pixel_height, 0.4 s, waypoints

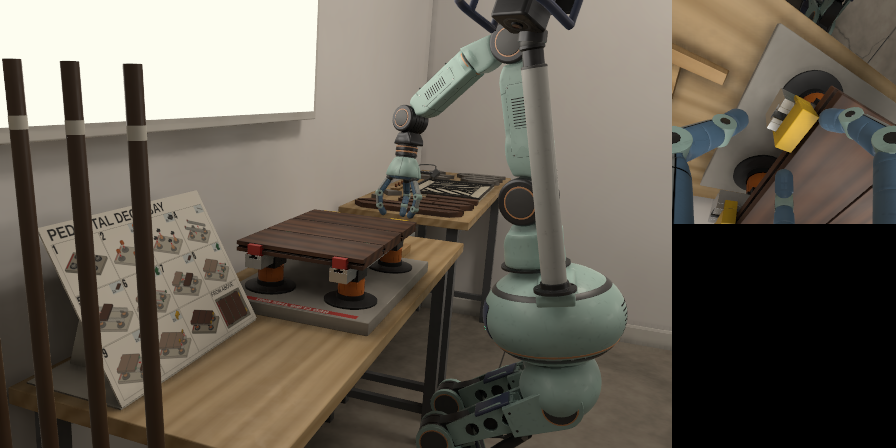R 188 332 1671, -7 98 -16, -36 -18 -92, 69, tips 0 -42 147, 37 21 146, -37 21 147. Base. Camera 499, 1 22 98, 100 -5 0

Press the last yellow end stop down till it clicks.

R398215155500500500501t500500500i499500500m500500500 B500500500
